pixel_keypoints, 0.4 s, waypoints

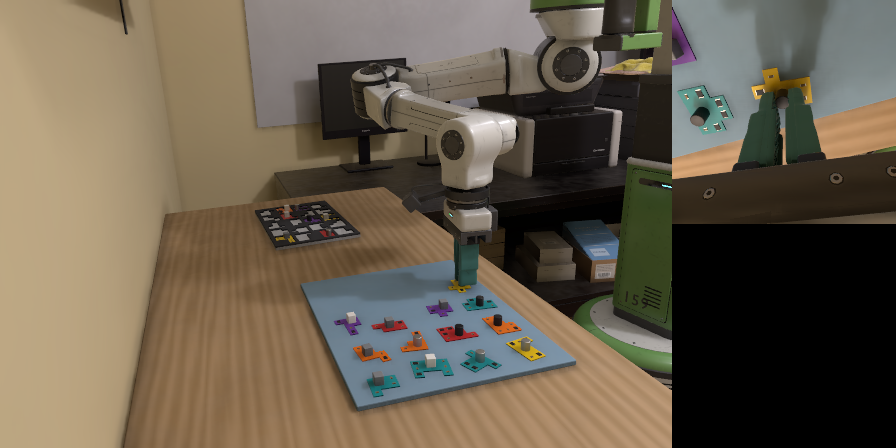R 215 85 899, 6 95 31, -10 -31 95, 10. Base. Camera 404, -6 -95 -32

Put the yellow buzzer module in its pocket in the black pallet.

R622443502623551505619543500 B500500500
